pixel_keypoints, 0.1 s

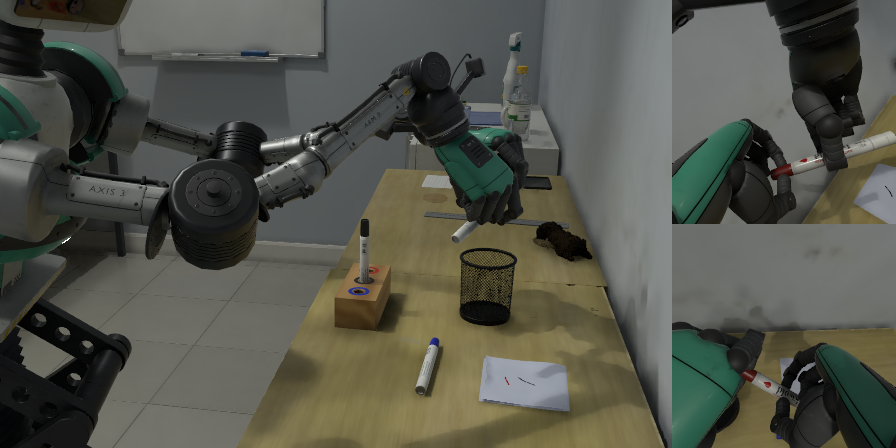R 203 -5 1050, 5 75 67, 74 42 -52, 2, tips 18 35 106, 20 58 108, 6 45 63, -10 43 56, -22 41 51. L 247 -34 1075, 39 91 -16, -58 37 72, 0, tips 16 -35 106, 19 -55 108, 7 -45 63, -10 -43 56, -22 -41 51. Base. Camera 1259, 0 -95 -31

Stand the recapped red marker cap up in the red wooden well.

R653388499637487501653499498t501498500i499500500m500500500r500500500l501499501 L637350501666467502679457499t502487493i503513491m500500500r500501500l500501500
